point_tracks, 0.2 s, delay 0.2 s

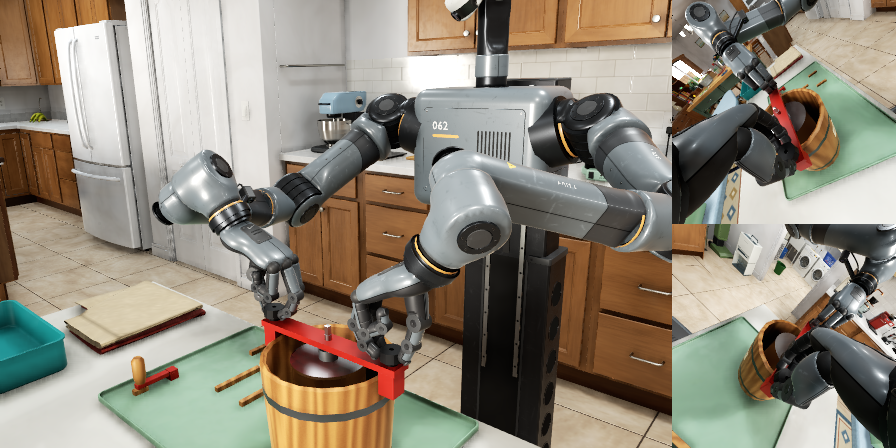R -93 125 859, 4 96 26, 85 11 -51, 21, tips 18 29 123, 25 64 124, 6 68 123, -13 40 60. L 71 158 709, 2 96 27, 80 15 -58, 22, tips 16 -28 123, 25 -68 124, 6 -65 123, -14 -43 56. Camera 576, -3 -96 -26
0: (269.4, 229.6, 0.827)
1: (264.3, 302.2, 0.869)
2: (285.4, 307.1, 0.848)
3: (0.018, 0.029, 0.123)
4: (0.025, 0.064, 0.124)
5: (0.006, 0.068, 0.123)
6: (-0.013, 0.040, 0.060)
10: (391.3, 258.3, 0.676)
11: (405.3, 352.3, 0.697)
12: (376.8, 343.2, 0.721)
13: (0.016, -0.028, 0.123)
14: (0.025, -0.068, 0.124)
15: (0.006, -0.065, 0.123)
16: (-0.014, -0.043, 0.056)

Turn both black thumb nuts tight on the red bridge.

0: (270.7, 228.6, 0.826)
1: (272.5, 301.2, 0.868)
2: (279.0, 306.9, 0.846)
3: (0.020, 0.055, 0.114)
4: (0.024, 0.055, 0.121)
5: (0.006, 0.058, 0.119)
6: (-0.013, 0.041, 0.058)
10: (392.2, 257.5, 0.676)
11: (400.7, 349.9, 0.701)
12: (382.2, 343.9, 0.717)
13: (0.018, -0.052, 0.114)
14: (0.025, -0.053, 0.120)
15: (0.006, -0.056, 0.119)
16: (-0.013, -0.043, 0.056)
